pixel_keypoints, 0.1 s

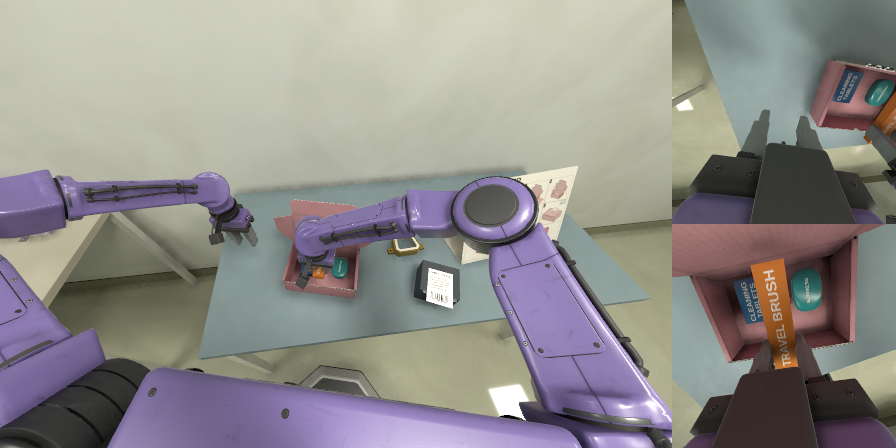R -50 133 687, 2 52 86, 99 11 -9, 33. L -273 50 683, 9 63 78, 99 5 -15, 40. Base. Camera 749, 0 -62 -79

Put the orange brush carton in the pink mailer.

R479541513477563510490566511 L392484500
